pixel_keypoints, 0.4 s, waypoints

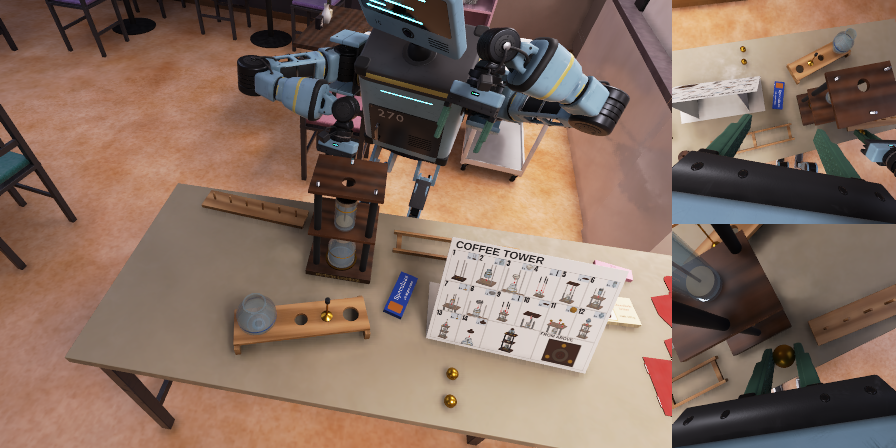R -15 -144 1184, -21 89 41, -91 -33 25, 28. L 284 -196 899, -28 86 42, -83 -43 34, 87. Base. Camera 993, 5 -67 -74

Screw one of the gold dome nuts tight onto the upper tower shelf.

R509316399510384404497381399 L642296500
